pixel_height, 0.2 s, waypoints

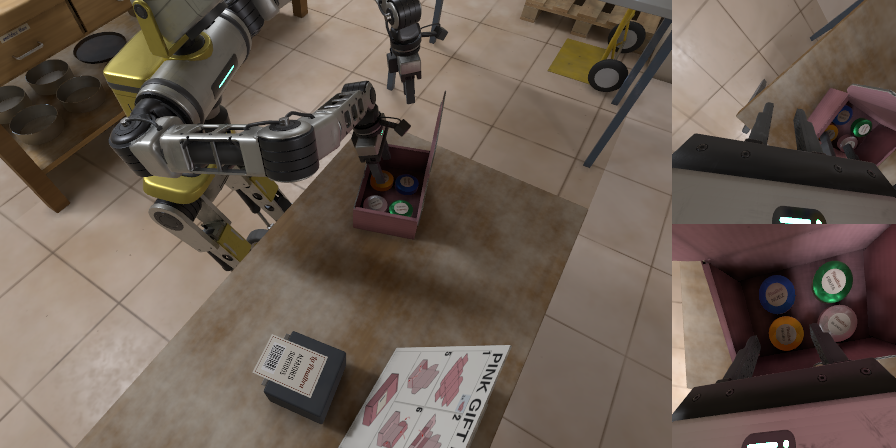R 96 780 703, 31 95 -8, -24 0 -97, 70. L 166 699 871, 16 98 -7, 7 -8 -99, 30. Base. Camera 846, -2 82 57, 100 2 0

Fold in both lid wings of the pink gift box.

R382154110502506501500 L415090169495475507503 B500500500
